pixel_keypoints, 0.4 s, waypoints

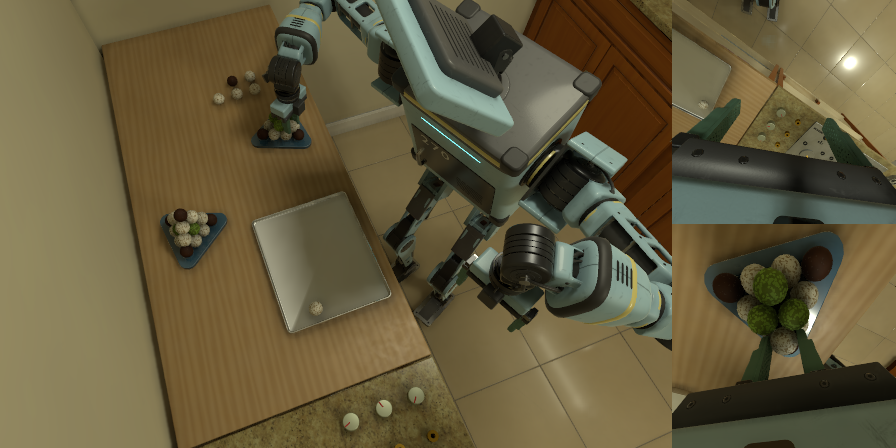R -132 -296 1394, 0 47 88, 53 -75 40, 34. L 278 143 859, 0 47 88, 68 65 -35, 110. Base. Camera 1151, -1 -47 -88

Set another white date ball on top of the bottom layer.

R450303492448358491460336494
